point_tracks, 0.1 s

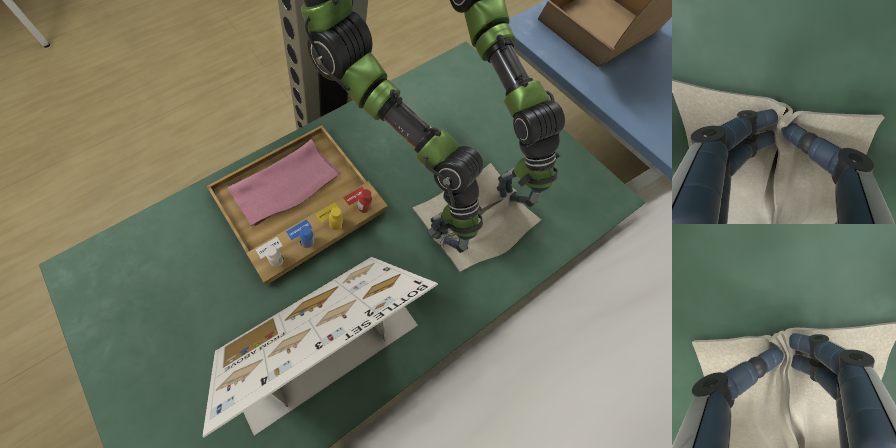R 274 34 886, -2 38 93, -51 -80 32, 5, tips 0 -9 141, 12 12 145, -12 13 145. L 463 -75 933, -2 38 93, 56 77 -30, 5, tips 0 8 141, 12 -14 145, -12 -14 145. Base. Camera 844, 1 -39 -92
0: (461.1, 217.8, 0.775)
1: (447.4, 240.5, 0.882)
2: (441.4, 232.4, 0.890)
3: (0.000, -0.009, 0.141)
4: (0.012, 0.012, 0.145)
5: (-0.012, 0.013, 0.145)
10: (535.1, 171.1, 0.822)
11: (513.8, 198.0, 0.929)
12: (507.1, 191.1, 0.937)
13: (0.000, 0.008, 0.141)
14: (0.012, -0.014, 0.145)
15: (-0.012, -0.014, 0.145)
base: (0.000, 0.000, 0.000)

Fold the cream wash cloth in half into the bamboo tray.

0: (463.0, 217.1, 0.768)
1: (448.3, 239.5, 0.876)
2: (443.4, 232.9, 0.882)
3: (0.000, 0.001, 0.136)
4: (0.012, 0.000, 0.140)
5: (-0.012, -0.001, 0.140)
10: (536.6, 169.9, 0.817)
11: (514.2, 196.3, 0.925)
12: (508.8, 190.6, 0.931)
13: (0.000, -0.003, 0.136)
14: (0.012, -0.002, 0.140)
15: (-0.012, -0.001, 0.141)
